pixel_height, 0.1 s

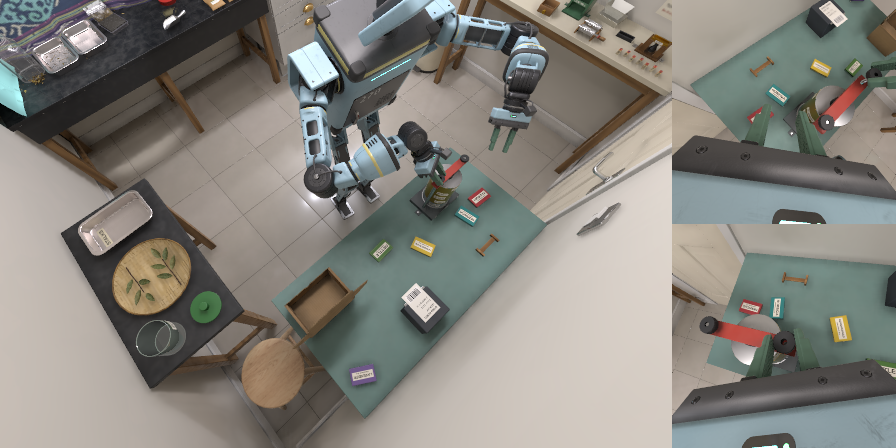R 339 912 529, 60 76 -25, -39 1 -92, 29. L 536 875 622, -13 76 -63, -98 0 20, 35. Base. Camera 1168, -2 93 37, 100 2 0

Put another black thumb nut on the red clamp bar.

R439177253500500500471 L498147293
